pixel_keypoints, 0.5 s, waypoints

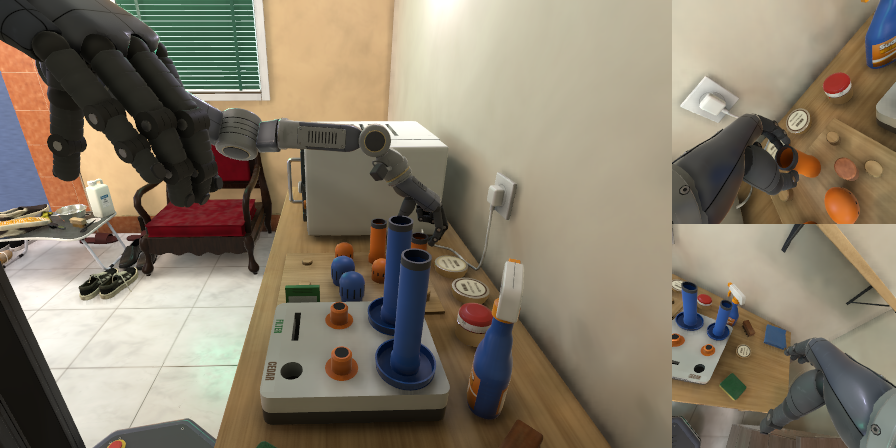R -146 -38 258, 0 90 43, 97 11 -23, 96, tips 15 -12 123, 21 106 124, 4 106 125, -13 107 122, -28 104 102. L 187 30 807, 0 90 43, -96 -12 25, 40, tips 15 -19 125, 23 -74 126, 7 -74 126, -10 -40 66, -21 -39 59. Base. Camera 488, 0 -90 -43

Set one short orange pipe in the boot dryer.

R246129500t500500500r500500500 L587450506573523502589526509t502479495i499512498m499512497r500500497l500500498 B500500500
